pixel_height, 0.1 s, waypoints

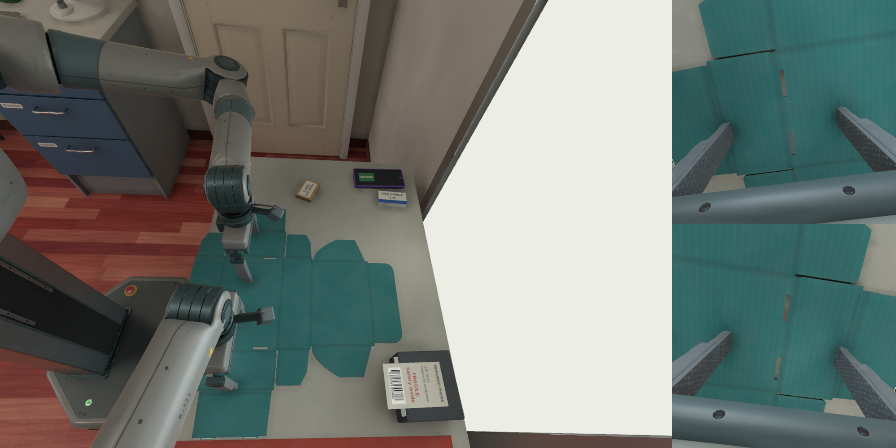R -158 698 138, 0 100 0, 2 0 -100, 127. L -163 698 367, 0 100 0, 2 0 -100, 128. Base. Camera 713, 7 83 56, 100 -8 0

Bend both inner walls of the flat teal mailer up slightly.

R240339010500500500501 L253247010500501500501 B500500500
